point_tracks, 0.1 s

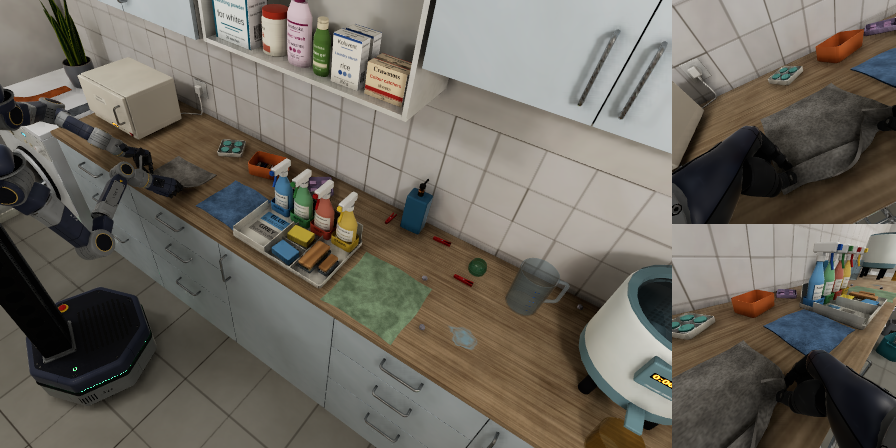R -666 -146 1759, 3 20 98, 99 13 -6, 0, tips 14 48 124, 15 64 125, 7 45 63, -10 42 56, -22 41 51. L -804 -224 1823, 17 80 57, -57 55 -60, 0, tips 18 -38 126, 18 -54 127, 7 -45 63, -11 -43 55, -22 -42 51. Base. Camera 1197, 7 -71 -70
0: (162.0, 178.9, 1.641)
1: (172.0, 187.5, 1.759)
2: (176.7, 188.1, 1.758)
3: (0.014, 0.048, 0.124)
4: (0.015, 0.064, 0.125)
5: (0.007, 0.045, 0.063)
6: (-0.010, 0.042, 0.056)
7: (-0.022, 0.041, 0.051)
10: (135.7, 145.6, 1.755)
11: (146.1, 172.0, 1.817)
12: (150.0, 169.8, 1.830)
13: (0.018, -0.038, 0.126)
14: (0.018, -0.054, 0.127)
15: (0.007, -0.045, 0.063)
16: (-0.011, -0.043, 0.055)
17: (-0.022, -0.042, 0.051)
base: (0.000, 0.000, 0.000)

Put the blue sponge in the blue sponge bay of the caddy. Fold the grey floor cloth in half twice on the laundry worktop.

0: (160.5, 180.7, 1.640)
1: (170.6, 189.3, 1.758)
2: (175.3, 189.9, 1.757)
3: (0.016, 0.060, 0.119)
4: (0.017, 0.052, 0.121)
7: (-0.021, 0.041, 0.051)
10: (134.4, 147.3, 1.753)
11: (144.7, 173.8, 1.816)
12: (148.7, 171.5, 1.828)
13: (0.017, -0.056, 0.120)
14: (0.020, -0.038, 0.120)
16: (-0.011, -0.044, 0.055)
